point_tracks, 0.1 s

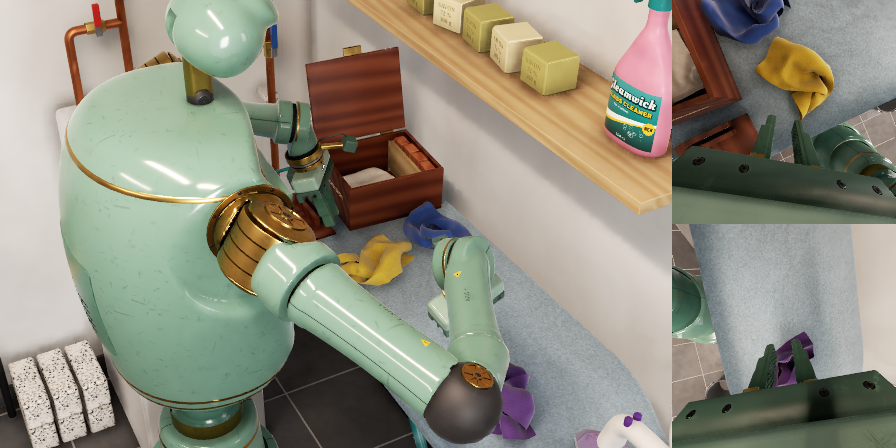R 209 163 1525, 14 51 85, 81 -55 19, 23. L -10 -17 1816, 33 78 53, -18 61 -77, 24. Base. Camera 2016, -1 -82 -58
0: (464.5, 291.8, 1.424)
1: (456.1, 333.6, 1.521)
2: (477.4, 318.3, 1.530)
10: (307.5, 162.3, 1.752)
11: (327.3, 220.8, 1.799)
12: (331.7, 207.0, 1.833)
base: (0.000, 0.000, 0.000)

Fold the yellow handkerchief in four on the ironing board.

0: (464.6, 291.9, 1.424)
1: (456.2, 333.7, 1.521)
2: (477.4, 318.3, 1.530)
10: (309.0, 168.6, 1.755)
11: (326.4, 227.9, 1.800)
12: (330.2, 214.5, 1.835)
